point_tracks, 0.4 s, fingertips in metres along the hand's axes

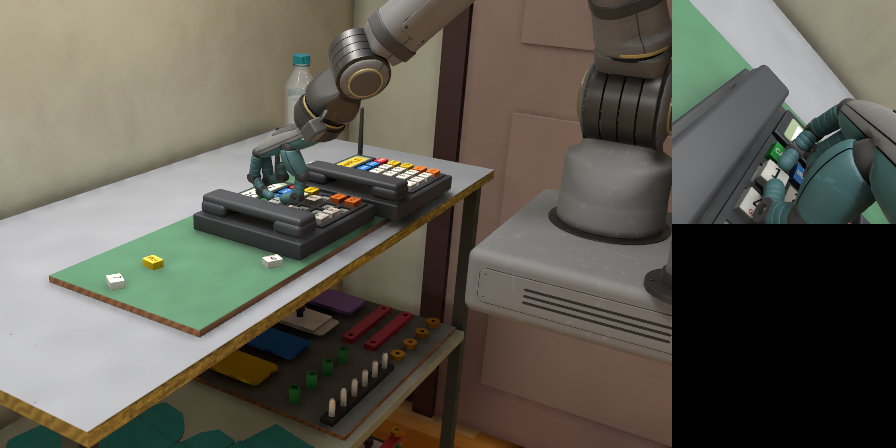R -76 -27 1013, -3 93 36, -84 -22 49, 5, tips 15 26 91, 15 49 92, 5 38 53. Base. Camera 1094, 4 -93 -36
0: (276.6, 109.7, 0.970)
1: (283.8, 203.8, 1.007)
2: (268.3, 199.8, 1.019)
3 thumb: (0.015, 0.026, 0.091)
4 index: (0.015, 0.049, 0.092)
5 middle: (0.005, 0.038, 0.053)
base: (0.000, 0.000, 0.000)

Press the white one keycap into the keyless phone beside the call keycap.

0: (276.4, 113.3, 0.971)
1: (282.1, 206.8, 1.009)
2: (269.5, 203.5, 1.019)
3 thumb: (0.016, 0.033, 0.087)
4 index: (0.016, 0.043, 0.089)
5 middle: (0.005, 0.038, 0.052)
